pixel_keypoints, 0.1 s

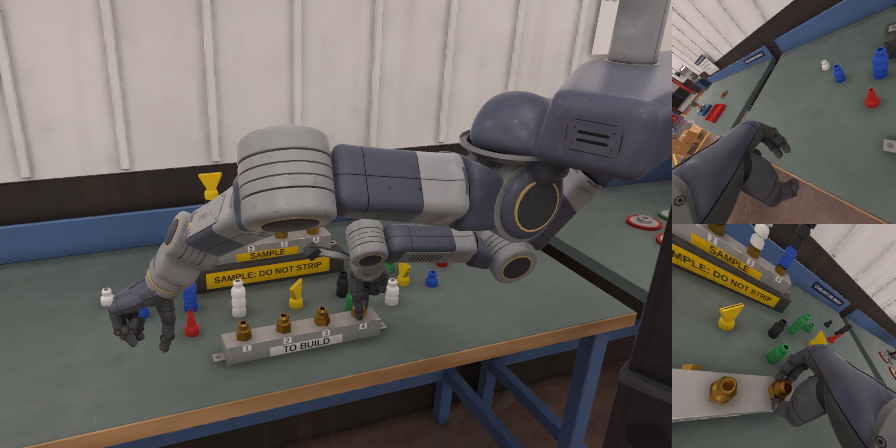R 48 173 1228, -2 91 42, 12 -41 90, 21, tips 14 27 124, 25 63 125, 6 63 125, -10 42 56, -22 41 51. L -301 187 965, -3 92 40, 93 17 -34, 38, tips 15 -20 124, 23 -74 125, 6 -73 125, -10 -40 66, -21 -39 60. Base. Camera 1555, 2 -92 -40

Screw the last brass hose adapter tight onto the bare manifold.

R524546500521628505522618494t505518495i498492497m500493497r500500500l501499501 L307573500330677499299663501t501500500r500500499l500500500 B500500500
